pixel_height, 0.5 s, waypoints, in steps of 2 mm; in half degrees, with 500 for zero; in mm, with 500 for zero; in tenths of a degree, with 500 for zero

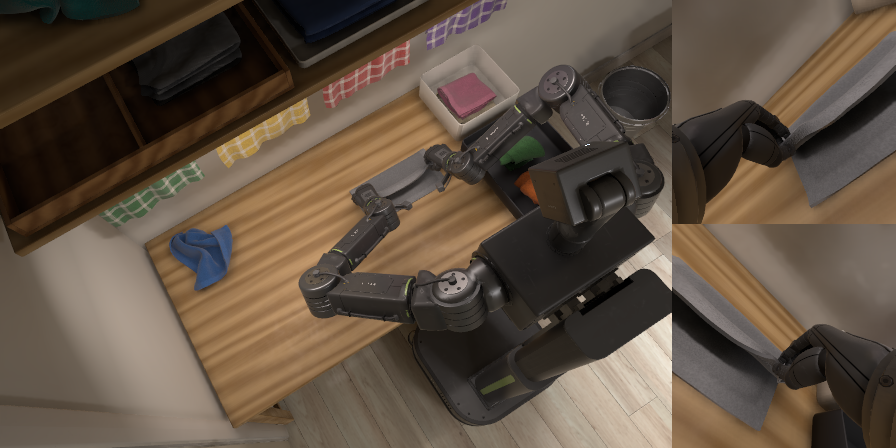R 146 1436 741, -9 99 13, -55 -15 82, 0, tips 17 39 101, 15 52 106, 4 45 104, -11 42 102, -24 43 92. L -42 1434 634, -6 99 14, 43 15 -89, 2, tips 14 -34 103, 18 -50 106, 3 -49 105, -11 -43 103, -23 -45 92. Base. Camera 2288, -9 93 36, 100 10 0

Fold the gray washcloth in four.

R433174413502500501500t500523486i501477490m500493497r500500500l500500500 L372208414502500501498t500491497i499508497m500504498r500500500l500499500
